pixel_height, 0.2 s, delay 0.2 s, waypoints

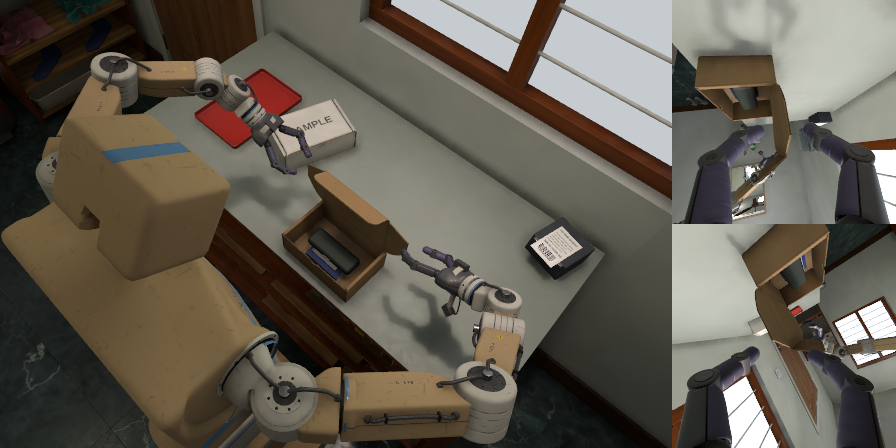R 210 1011 542, -58 37 72, -78 -49 -39, 56, tips 0 -37 146, 0 36 147. L -69 1038 819, 69 62 -39, 57 -12 81, 45, tips 0 31 146, 0 -31 146. Base. Camera 1227, 2 85 52, 100 -2 0

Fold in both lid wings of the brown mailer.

R416254202511481439499t500499501i500501500 L298161190500500500501t500500500i500500501 B500500500
